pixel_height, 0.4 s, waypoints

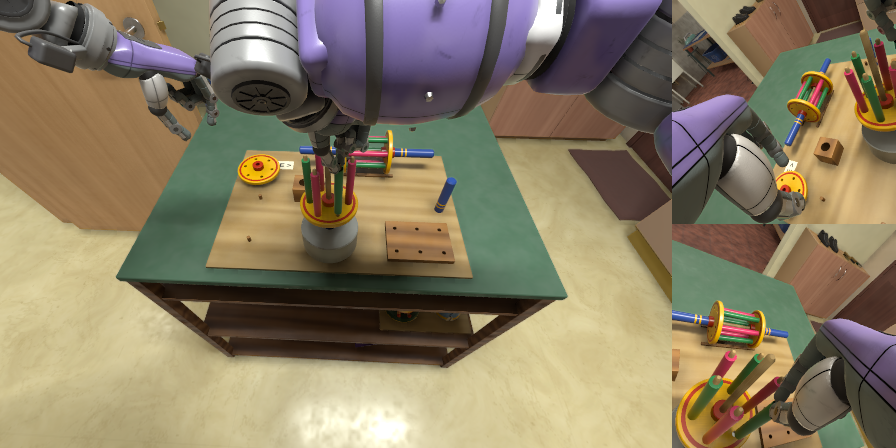R 3 283 323, 3 100 3, 61 -5 79, 0, tips 15 38 124, 16 54 125, 7 45 63, -10 43 55. L -216 267 391, 3 100 3, -70 5 -71, 17, tips 15 -24 125, 15 -70 125, 7 -44 74, -10 -40 66. Base. Head 3 53. Camera 547, 0 80 60, 100 0 0

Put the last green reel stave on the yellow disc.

R337161263500501500500t502512495i502489496m500499501r500500501 L196123281500500500499t500500500i500501500m500500500r500500499 B500500500
